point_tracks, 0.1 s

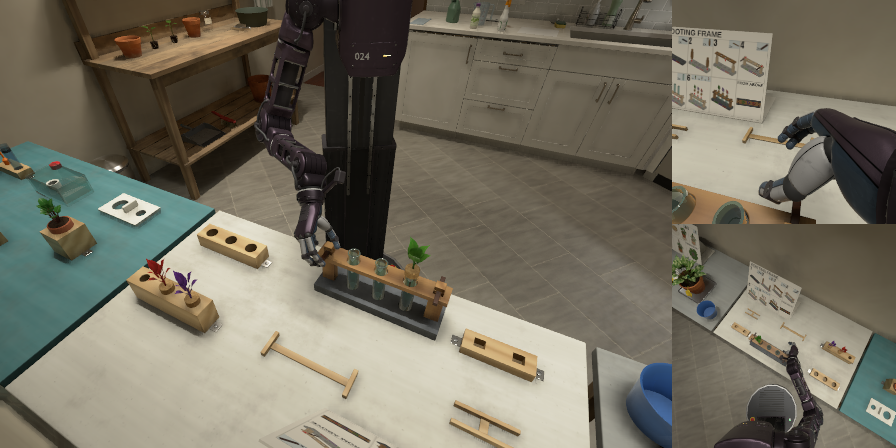R -18 65 763, 50 82 26, -57 54 -62, 50, tips 13 8 105, 20 70 106, 5 70 105, -9 34 55, -18 32 50. Base. Camera 724, 0 -75 -66
0: (297.9, 207.2, 0.732)
1: (335.7, 243.3, 0.785)
2: (317.3, 262.3, 0.742)
3: (0.013, 0.008, 0.105)
4: (0.020, 0.070, 0.106)
5: (0.005, 0.070, 0.105)
6: (-0.009, 0.034, 0.055)
7: (-0.018, 0.032, 0.050)
base: (0.000, 0.000, 0.000)

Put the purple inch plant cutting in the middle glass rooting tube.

0: (288.6, 204.1, 0.751)
1: (324.4, 243.7, 0.794)
2: (301.3, 259.8, 0.756)
3: (0.013, 0.007, 0.105)
4: (0.020, 0.071, 0.106)
